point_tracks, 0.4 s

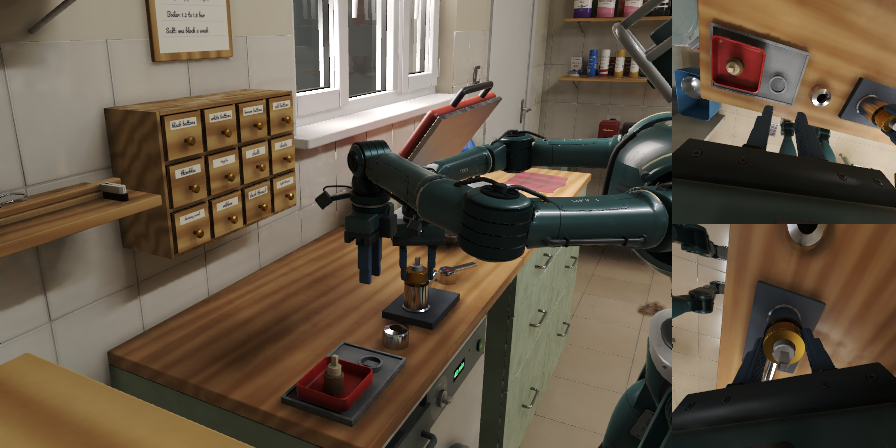R 176 108 1293, 2 95 31, -100 2 0, 47. L 61 88 1068, 2 95 32, 46 -29 84, 30. Base. Camera 608, -2 -95 -31
0: (417.2, 220.2, 1.255)
1: (431.3, 272.4, 1.292)
2: (400.6, 272.9, 1.293)
10: (369.1, 208.1, 1.029)
11: (374.8, 266.8, 1.089)
12: (363.3, 276.8, 1.047)
base: (0.000, 0.000, 0.000)

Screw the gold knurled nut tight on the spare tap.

0: (417.6, 219.4, 1.257)
1: (427.8, 274.9, 1.277)
2: (404.8, 269.2, 1.310)
10: (369.3, 207.9, 1.030)
11: (375.0, 266.6, 1.089)
12: (363.5, 276.6, 1.048)
